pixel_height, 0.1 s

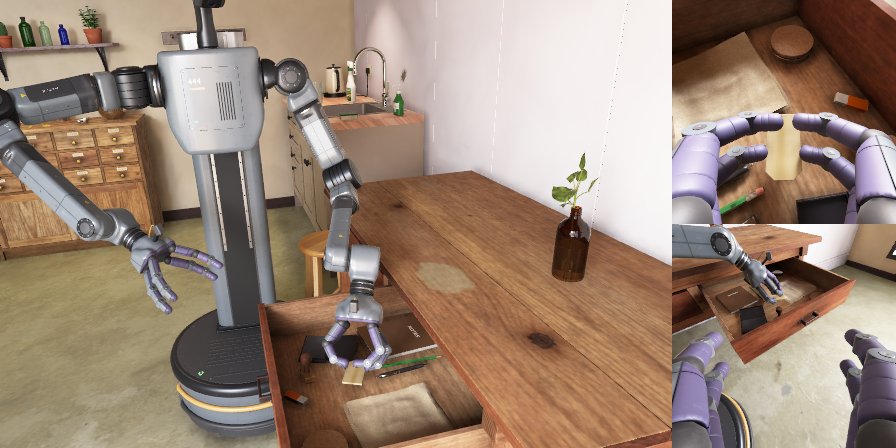R -385 548 1044, 78 53 -34, -39 0 -92, 151, tips 22 -88 176, 22 87 176, -22 87 176, -22 -87 176. L 5 716 901, -16 77 -62, -97 0 25, 9, tips 22 18 153, 22 -10 151, -22 -29 156, -22 29 156. Camera 765, -2 36 93, 100 5 0

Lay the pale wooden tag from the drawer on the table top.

R192284217t500500500i500500500m500500500r500500500 L352359081500500500498t500499500i500502501m500513494r500487495
